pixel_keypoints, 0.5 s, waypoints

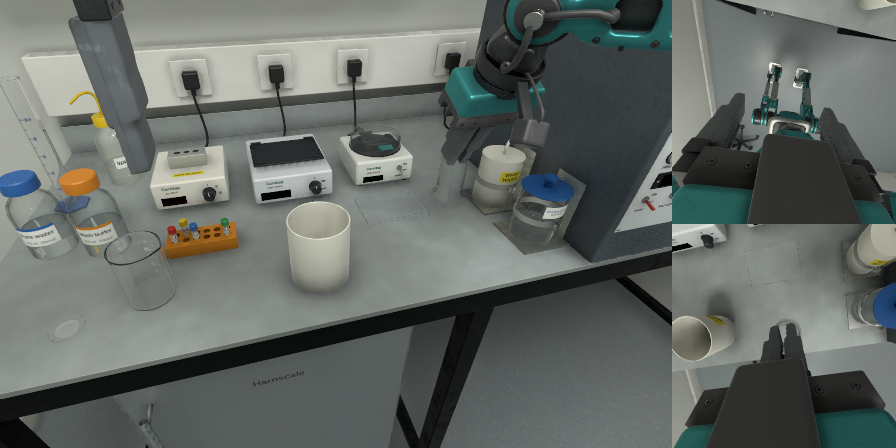R 166 -100 512, -11 48 87, 96 -16 21, 8. L -160 -36 194, 0 80 60, 97 -16 21, 94. Camera 428, 0 -80 -60

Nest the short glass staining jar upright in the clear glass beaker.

R495283416468400426493393436 L087064503
